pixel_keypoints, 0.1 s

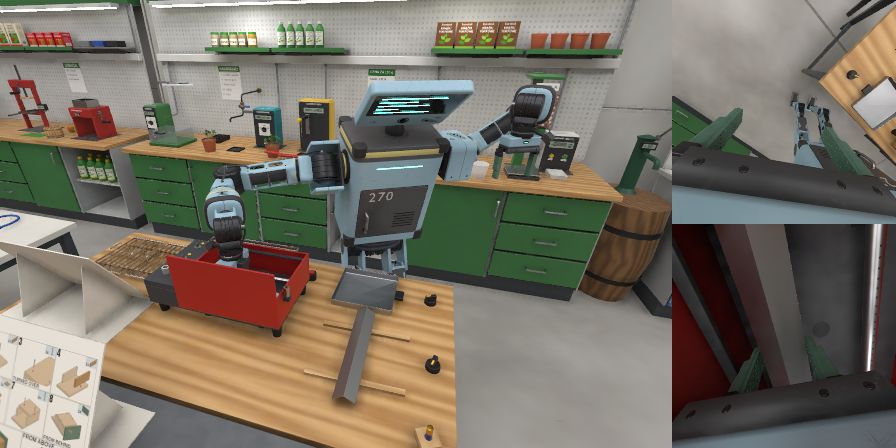R -302 201 1032, -1 90 44, 28 -42 86, 56. L 567 -163 1095, 0 89 46, -97 10 -20, 110. Base. Camera 1615, 0 -89 -46

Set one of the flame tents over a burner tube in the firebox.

R395548501392611494408585507 L683367500 B500500500
